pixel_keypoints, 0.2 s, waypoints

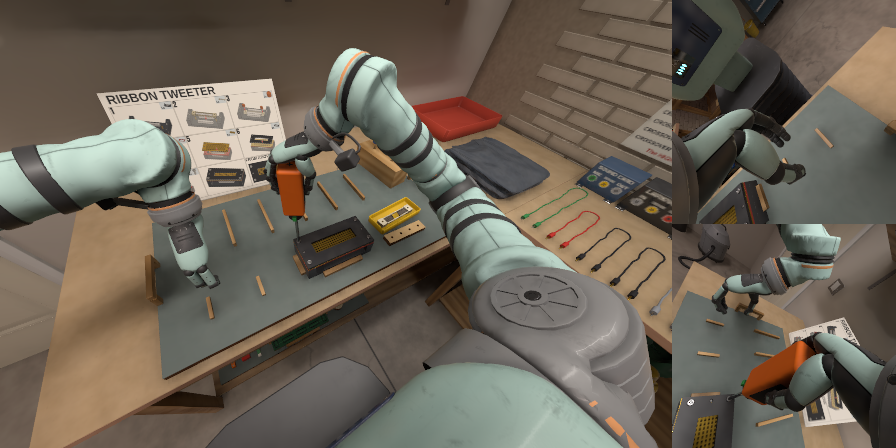R -82 -64 412, -10 63 77, -98 -19 3, 36, tips 8 14 104, 19 61 105, 4 64 106. L -239 78 406, -19 45 87, -48 -82 32, 37, tips 13 -15 104, 18 -64 105, 3 -65 106. Base. Camera 516, 7 -64 -77

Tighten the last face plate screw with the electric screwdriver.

R450353504467449507444444502t515528492i498482495m499486496 L340524503364543502373583502t500501501 B500500500
